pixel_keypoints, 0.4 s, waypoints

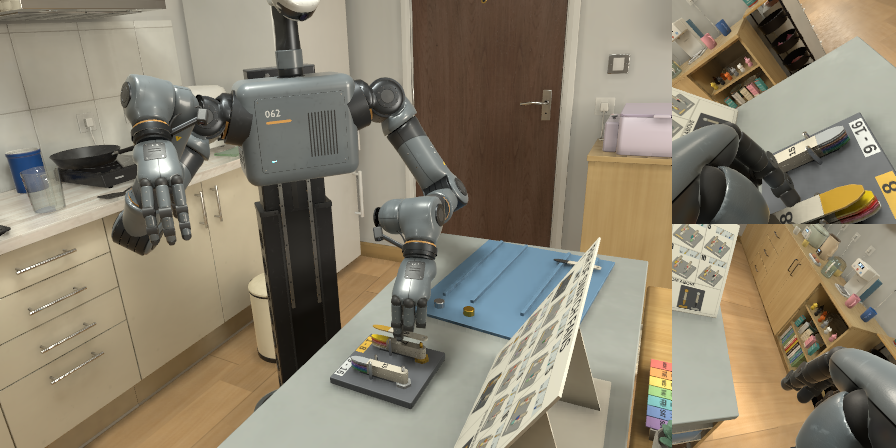R -262 -4 858, 8 94 35, 28 31 -91, 96, tips 17 -13 122, 29 106 123, 6 107 125, -18 107 121. L 129 199 970, 3 94 33, 27 -32 91, 4, tips 17 -31 123, 25 -59 125, 6 -44 69, -13 -41 62. Base. Camera 596, -7 -94 -34

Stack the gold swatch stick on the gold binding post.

R328389500t500500500 L564576500565658498564666503t501497499i500504499m500500501r500500500 B500500500
